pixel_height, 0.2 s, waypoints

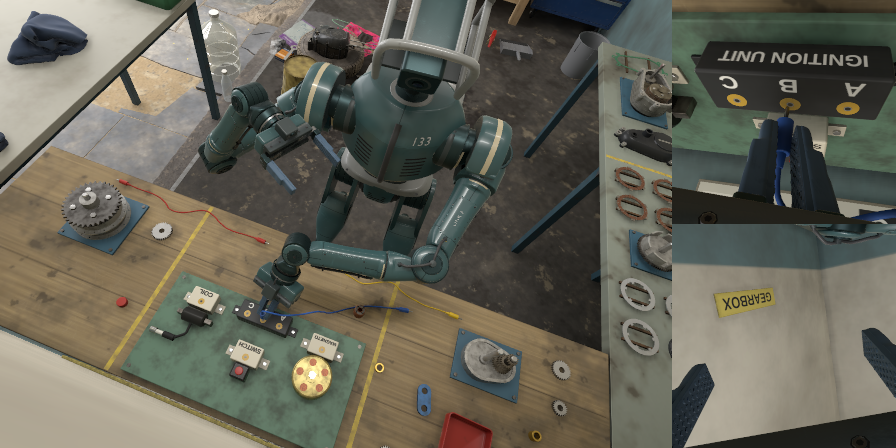R 15 612 476, 67 20 -72, 72 6 69, 110. L -85 953 294, -35 81 -46, 81 2 -59, 11. Base. Camera 1039, 9 86 51, 99 -10 0

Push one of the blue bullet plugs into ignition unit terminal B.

R312172427 L264312078500500500489 B500500500
